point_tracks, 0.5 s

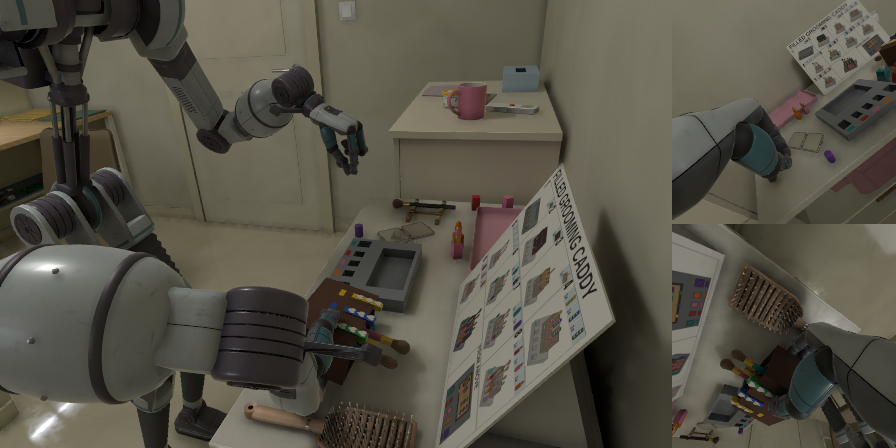R -17 173 661, 26 -21 94, -22 94 27, 64, tips 22 16 153, 30 100 155, 6 101 155. L 38 -142 1148, 27 91 32, -84 6 54, 0, tips 21 -48 153, 25 -65 155, 9 -54 86. Base. Camera 528, -7 -90 -44
0: (295.0, 389.3, 0.548)
1: (329.9, 317.5, 0.650)
2: (317.4, 367.7, 0.673)
3: (0.022, 0.016, 0.153)
4: (0.030, 0.100, 0.155)
5: (0.006, 0.101, 0.155)
10: (337.2, 119.3, 1.109)
11: (346.7, 166.7, 1.153)
12: (353.6, 165.8, 1.142)
13: (0.021, -0.048, 0.153)
14: (0.025, -0.065, 0.155)
15: (0.009, -0.054, 0.086)
base: (0.000, 0.000, 0.000)

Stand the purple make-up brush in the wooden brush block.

0: (297.7, 388.7, 0.548)
1: (331.9, 321.1, 0.650)
2: (318.9, 361.2, 0.671)
3: (0.024, 0.053, 0.145)
4: (0.029, 0.076, 0.150)
5: (0.006, 0.089, 0.151)
10: (337.2, 119.2, 1.109)
11: (346.7, 166.7, 1.153)
12: (353.5, 165.7, 1.142)
13: (0.022, -0.051, 0.152)
14: (0.026, -0.062, 0.154)
